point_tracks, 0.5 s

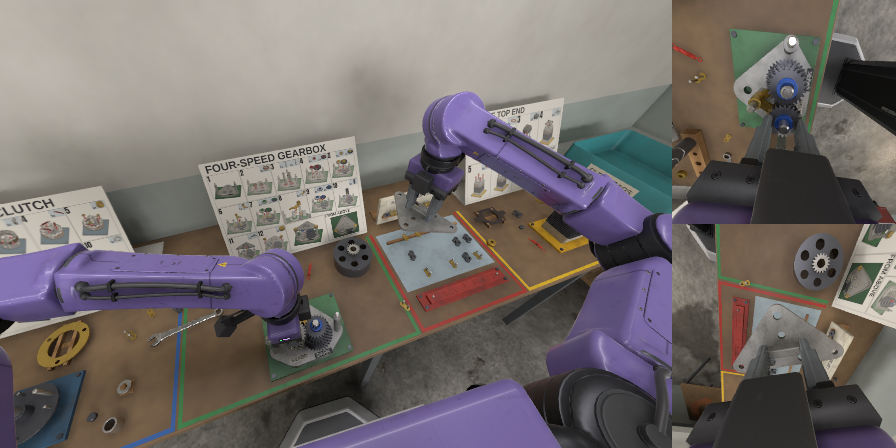R 194 -34 568, 0 66 75, -67 -56 49, 43. L -91 217 503, 0 66 75, 23 73 -64, 34. Base. Camera 633, 0 -66 -75
0: (435.4, 164.3, 0.478)
1: (431.6, 215.5, 0.552)
2: (408.4, 201.0, 0.583)
10: (280.1, 306.0, 0.413)
11: (291.7, 344.0, 0.486)
12: (288.7, 317.1, 0.520)
base: (0.000, 0.000, 0.000)

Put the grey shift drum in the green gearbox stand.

0: (435.6, 164.1, 0.477)
1: (429.8, 214.2, 0.554)
2: (410.2, 202.0, 0.580)
10: (258.5, 277.6, 0.403)
11: (277.8, 321.7, 0.474)
12: (268.0, 293.6, 0.512)
